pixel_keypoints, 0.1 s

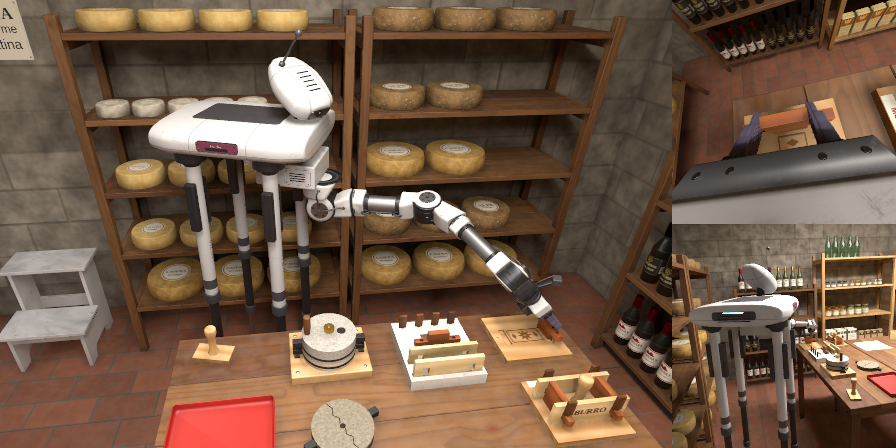R 633 274 1284, 68 58 44, 14 50 -86, 59. Base. Camera 951, 1 -87 -50

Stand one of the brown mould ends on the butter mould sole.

R691606502705625497718648504 B500500500
